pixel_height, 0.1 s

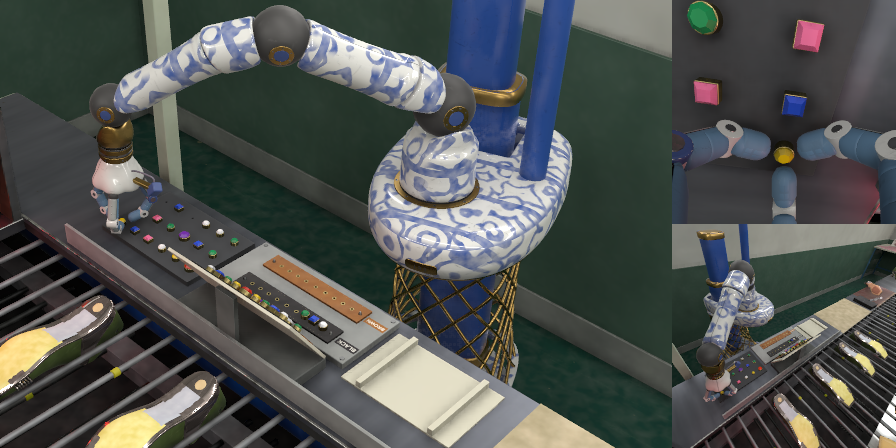R -377 1065 1512, -4 100 3, -90 -2 -44, 22, tips 0 -19 132, 16 10 132, -16 10 133. Base. Camera 1068, 1 57 82, 100 -2 0

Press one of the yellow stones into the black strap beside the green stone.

R121222004500500500495t500504500i497498500m503498500
